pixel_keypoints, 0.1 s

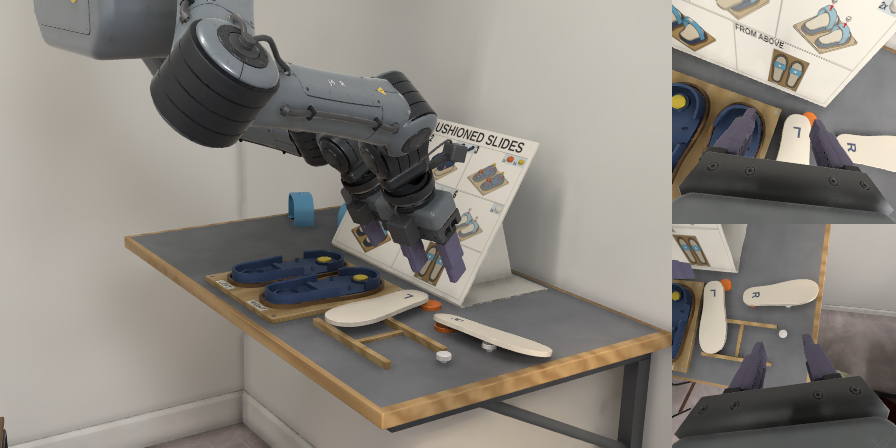R 137 55 1326, 32 73 60, 76 18 -63, 52. L 98 29 1622, 38 73 56, 67 20 -71, 76. Base. Camera 1361, 1 -96 -26

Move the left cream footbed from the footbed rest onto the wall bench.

R584463470588558471632574469 L544464489591554489549535490 B500500500
